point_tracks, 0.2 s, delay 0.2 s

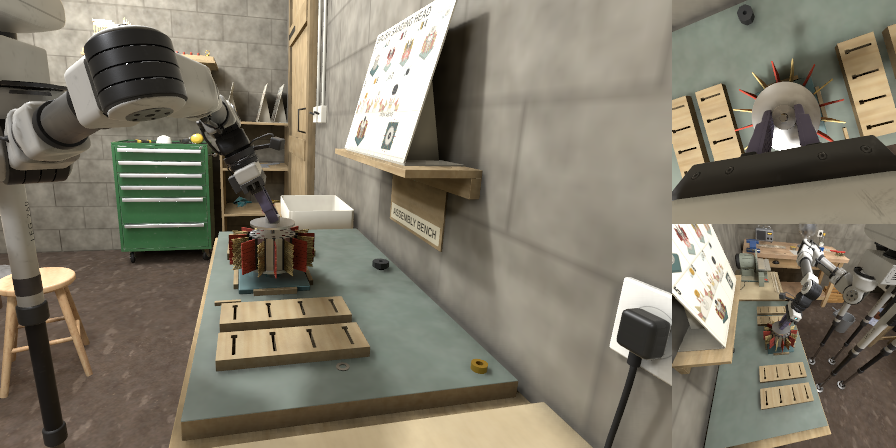R -139 -20 885, 42 86 29, 14 25 -96, 29. Base. Camera 377, 3 -97 -24
0: (244.6, 164.5, 0.851)
1: (271.4, 211.4, 0.909)
2: (271.3, 216.5, 0.862)
base: (0.000, 0.000, 0.000)

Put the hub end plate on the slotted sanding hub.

0: (244.4, 166.0, 0.855)
1: (271.2, 214.1, 0.899)
2: (271.1, 216.1, 0.880)
